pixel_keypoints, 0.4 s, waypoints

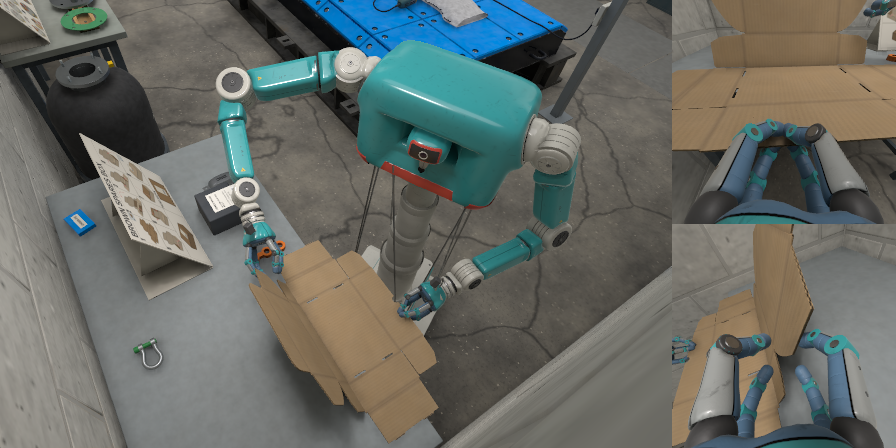R -171 121 1101, 31 94 -13, -64 31 70, 42, tips 0 -28 123, 28 0 123, 0 28 123, -27 0 123. L 182 245 1193, -87 48 -10, -44 -86 -24, 0, tips 0 5 122, 7 0 122, 0 -8 122, -8 0 123. Base. Camera 1953, 5 -59 -80

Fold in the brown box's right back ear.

R419505536441565547427571551t500499499i500500500m500500500r499500500 L601600500564629502565634501t501476481i461500454m502537462r537500463 B500500500
